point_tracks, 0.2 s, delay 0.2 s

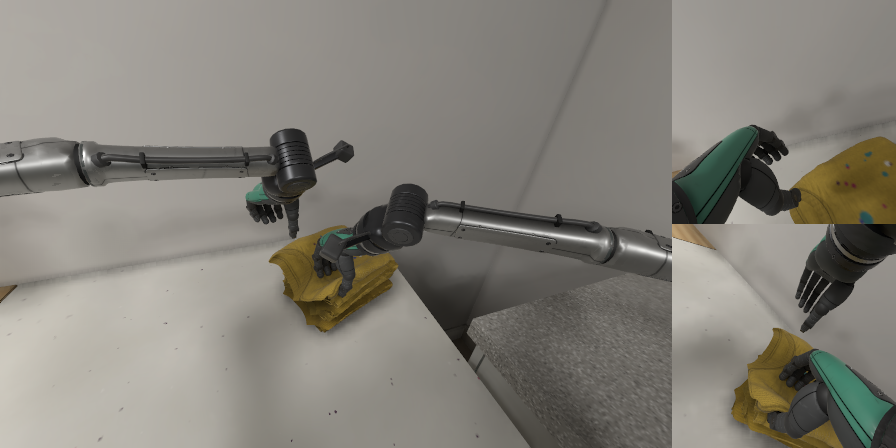R -7 108 484, -10 84 53, -62 -47 63, 44, tips 15 17 124, 21 77 126, 4 75 126, -12 75 122, -27 78 109. L -107 -2 527, 0 72 69, 62 54 -57, 49, tips 15 -15 125, 21 -79 125, 4 -79 126, -12 -79 122, -28 -82 109. Base. Head -2 22. Camera 1271, 1 -85 -53
0: (338.0, 226.9, 0.421)
1: (342.2, 290.0, 0.464)
2: (321.8, 269.7, 0.504)
3: (0.015, 0.017, 0.124)
4: (0.021, 0.077, 0.126)
5: (0.004, 0.075, 0.126)
6: (-0.012, 0.075, 0.122)
7: (-0.027, 0.078, 0.109)
10: (273.8, 172.3, 0.444)
11: (292.3, 231.4, 0.507)
12: (275.7, 213.4, 0.547)
13: (0.015, -0.015, 0.125)
14: (0.021, -0.079, 0.125)
15: (0.004, -0.079, 0.126)
16: (-0.012, -0.079, 0.122)
17: (-0.028, -0.082, 0.109)
base: (0.000, 0.000, 0.000)
head: (-0.034, 0.385)

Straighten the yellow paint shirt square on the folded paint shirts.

0: (336.5, 225.4, 0.423)
1: (335.4, 283.1, 0.477)
2: (324.4, 272.0, 0.498)
3: (0.016, 0.040, 0.120)
4: (0.021, 0.064, 0.123)
5: (0.004, 0.067, 0.123)
6: (-0.012, 0.068, 0.122)
7: (-0.027, 0.070, 0.109)
10: (273.9, 172.2, 0.444)
11: (292.4, 231.4, 0.507)
12: (275.7, 213.3, 0.547)
14: (0.021, -0.078, 0.125)
15: (0.004, -0.078, 0.125)
17: (-0.028, -0.081, 0.109)
